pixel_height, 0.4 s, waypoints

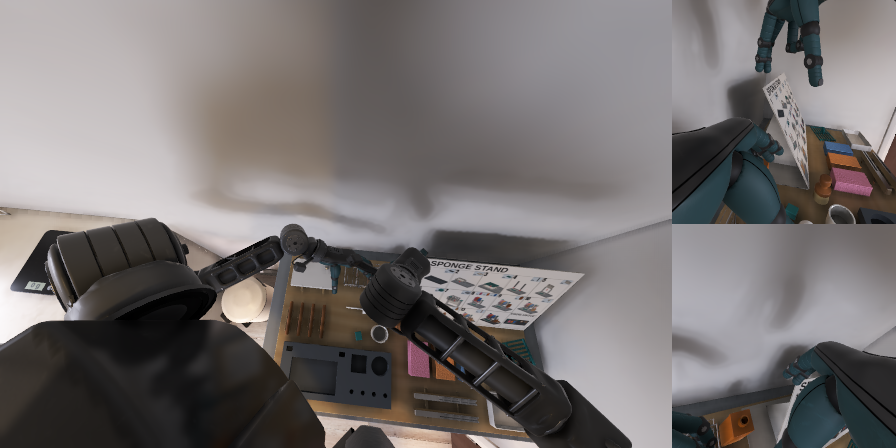R 154 558 112, 1 100 -1, 77 0 64, 96, tips 15 -12 123, 24 105 124, 6 106 125, -10 40 66. L 50 675 96, 31 73 -61, -94 15 -31, 96, tips 15 12 123, 21 -106 124, 4 -106 125, -13 -107 122. Base. Camera 886, 0 92 39, 100 0 0

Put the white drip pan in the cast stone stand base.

R432310269481511494500t500500500i499500500m500500500r500500501 L352283211 B500501501
